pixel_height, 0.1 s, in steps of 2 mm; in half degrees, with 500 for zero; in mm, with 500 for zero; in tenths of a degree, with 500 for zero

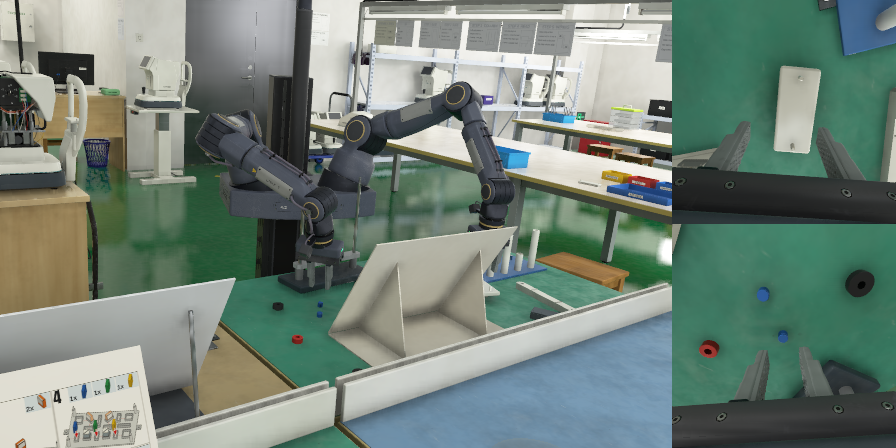R 2 568 1514, 6 97 25, -96 0 27, 32. L 446 552 1675, -4 99 10, 96 1 29, 70. Base. Camera 1389, 2 26 96, 100 -7 0

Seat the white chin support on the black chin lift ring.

R319282411 L486268418500500500500 B500500500
